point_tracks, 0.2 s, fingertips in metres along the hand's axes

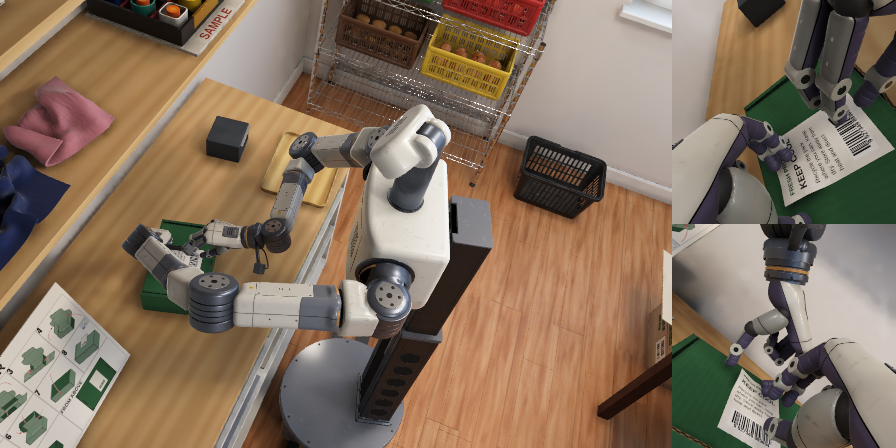R -366 75 1635, -69 41 59, -72 -45 -53, 16, tips 15 32 125, 25 62 127, 7 63 126, -10 41 63, -21 39 57. L -465 98 1634, -16 66 73, -2 74 -67, 49, tips 15 -14 124, 23 -79 124, 6 -77 124, -10 -40 66, -21 -39 59. Base. Camera 2366, 15 -59 -79
0: (224.6, 233.1, 1.564)
1: (203.8, 253.7, 1.645)
2: (192.7, 248.1, 1.626)
3 thumb: (0.015, 0.032, 0.125)
4 index: (0.025, 0.062, 0.127)
5 middle: (0.007, 0.063, 0.126)
6 ring: (-0.010, 0.041, 0.063)
7 little: (-0.021, 0.039, 0.057)
10: (159.2, 230.3, 1.546)
11: (158.6, 269.7, 1.611)
12: (164.0, 249.5, 1.658)
13 thumb: (0.015, -0.014, 0.124)
14 index: (0.023, -0.079, 0.124)
15 middle: (0.006, -0.077, 0.124)
16 ring: (-0.010, -0.040, 0.066)
17 little: (-0.021, -0.039, 0.059)
base: (0.000, 0.000, 0.000)

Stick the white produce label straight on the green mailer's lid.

0: (233.2, 215.5, 1.564)
1: (216.8, 239.8, 1.652)
2: (197.9, 230.7, 1.620)
3 thumb: (0.015, 0.019, 0.124)
4 index: (0.024, 0.074, 0.126)
5 middle: (0.007, 0.075, 0.125)
6 ring: (-0.010, 0.041, 0.064)
7 little: (-0.021, 0.039, 0.060)
10: (162.5, 230.7, 1.556)
11: (160.9, 273.1, 1.612)
12: (168.0, 248.1, 1.672)
14 index: (0.023, -0.097, 0.123)
15 middle: (0.006, -0.093, 0.125)
16 ring: (-0.010, -0.041, 0.065)
base: (0.000, 0.000, -0.001)
